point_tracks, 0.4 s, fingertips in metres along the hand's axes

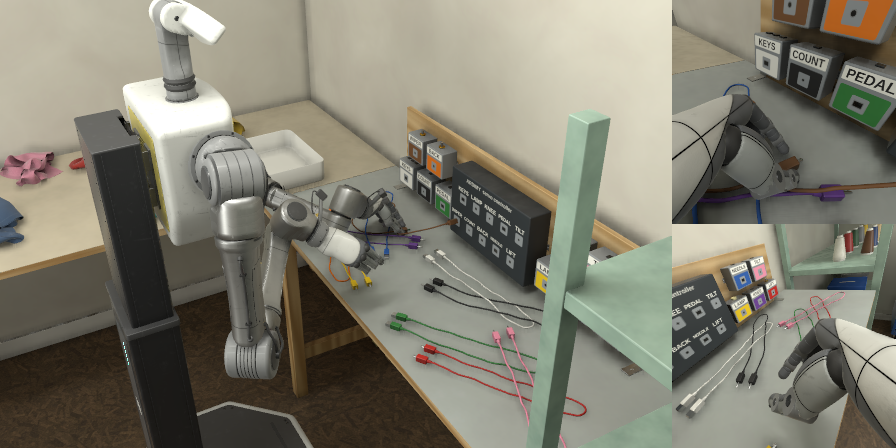R 90 83 1778, 56 34 75, 66 36 -66, 12, tips 15 31 134, 17 70 136, 7 47 80, -11 44 71. L 187 9 2099, 67 66 34, -8 52 -85, 12, tips 15 -31 134, 16 -71 136, 7 -47 80, -11 -43 71. Base. Camera 1916, -4 -86 -52
0: (344.9, 241.2, 1.688)
1: (367.9, 254.7, 1.789)
2: (376.9, 259.8, 1.768)
3 thumb: (0.015, 0.031, 0.134)
4 index: (0.017, 0.070, 0.136)
5 middle: (0.007, 0.047, 0.080)
6 ring: (-0.011, 0.044, 0.071)
10: (372.9, 197.9, 2.058)
11: (400.4, 229.1, 2.085)
12: (400.4, 223.3, 2.112)
13 thumb: (0.015, -0.031, 0.134)
14 index: (0.016, -0.071, 0.136)
15 middle: (0.007, -0.047, 0.080)
16 ring: (-0.011, -0.043, 0.071)
base: (0.000, 0.000, 0.000)

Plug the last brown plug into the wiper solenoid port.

0: (345.0, 241.3, 1.688)
1: (367.9, 254.7, 1.789)
2: (377.1, 259.9, 1.768)
3 thumb: (0.016, 0.030, 0.134)
6 ring: (-0.011, 0.043, 0.071)
10: (371.7, 199.6, 2.054)
11: (399.5, 230.1, 2.085)
12: (398.8, 224.1, 2.113)
